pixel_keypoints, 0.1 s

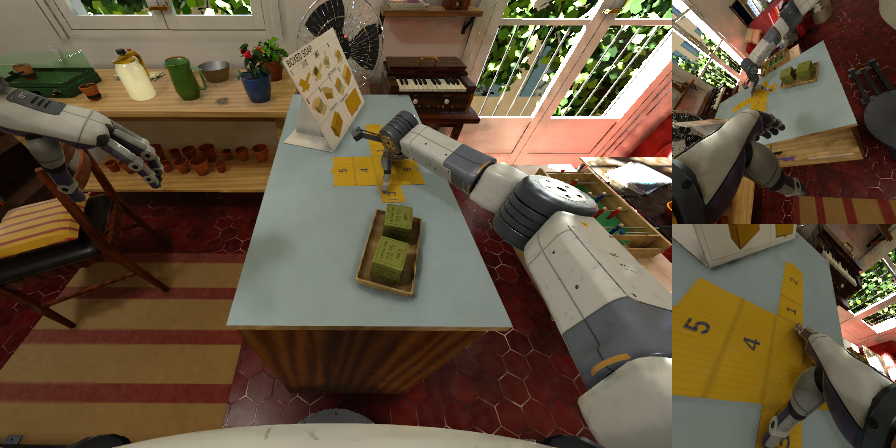R 155 -143 789, -2 72 70, 26 -67 69, 96, tips 9 -31 113, 27 145 95, 6 155 100, -17 145 97, -39 125 83. L -332 -57 381, 0 66 75, -94 26 -23, 88, tips 15 5 125, 21 -99 125, 4 -99 125, -12 -99 122, -28 -98 106. Base. Head 0 49. Camera 1342, 0 -66 -75

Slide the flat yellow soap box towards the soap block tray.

R543380504533450502540421502t501503502i501501498m505492509r500500500l500500499 L215323505240454504321431504t500500499i500501500m500500500r500500500l500499500 B500500500
